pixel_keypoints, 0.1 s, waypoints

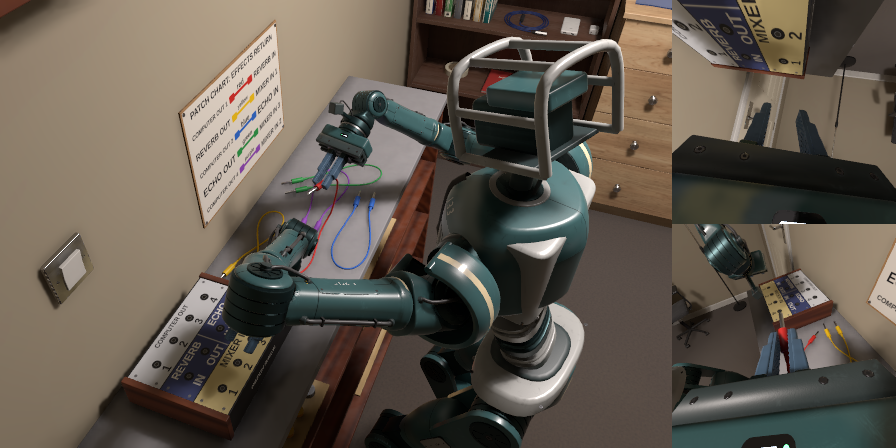R -30 -91 1302, -50 83 -24, -83 -38 41, 13. L -170 209 1093, -48 87 -8, 81 41 -42, 35. Base. Camera 1078, -1 -72 -69

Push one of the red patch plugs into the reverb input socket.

R522404516499476525492471520 L437584499416683500394661500 B500500500
